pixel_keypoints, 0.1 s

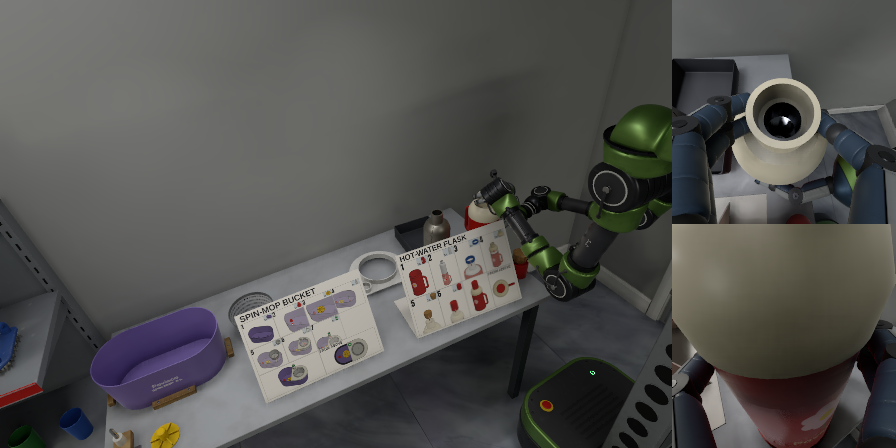R 595 -12 1649, -92 21 33, 14 -62 78, 108, tips 0 -62 146, 12 63 147, -12 63 147. L 574 -102 1579, -7 8 99, 97 -23 9, 50, tips 0 33 144, 12 -34 146, -12 -34 146. Base. Camera 1205, -14 -79 -60

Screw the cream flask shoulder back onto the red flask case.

R677478513653506503643482498t500540500i500470502m500467501 L652453502656459494641459506t500467487i500528492m500528492 B500500500
